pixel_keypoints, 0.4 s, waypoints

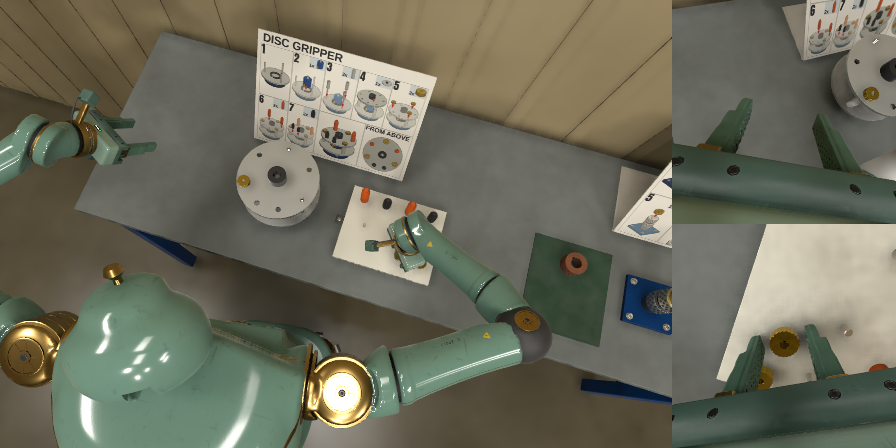R 161 77 1148, -1 29 96, -35 -90 27, 44. L -423 -191 986, 46 -22 86, 69 70 -19, 66. Base. Camera 2007, 1 -28 -96

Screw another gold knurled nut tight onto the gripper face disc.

R570526501566555503560533498 L252371500 B500500500
